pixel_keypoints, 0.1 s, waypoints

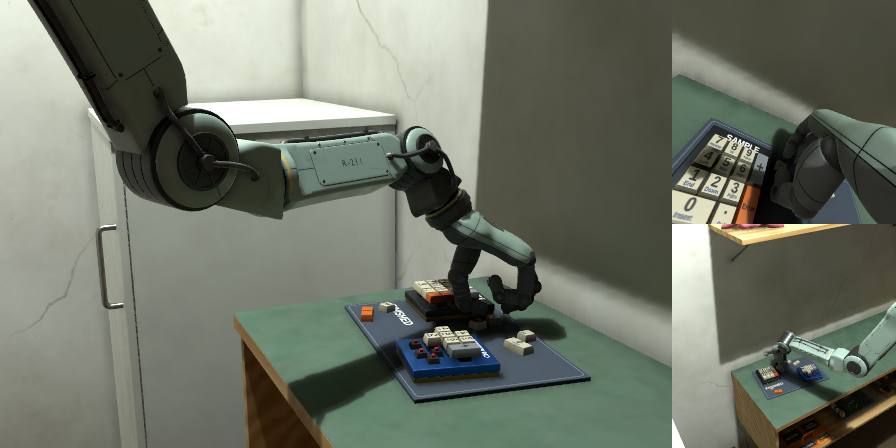R 224 129 1071, 2 97 23, 100 -3 2, 7, tips 22 37 129, 24 75 130, 8 52 89, -13 48 79. Camera 394, -2 -97 -23

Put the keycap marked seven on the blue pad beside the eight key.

R659519502647642502666641502t500500500i500499500m500500499r500500499
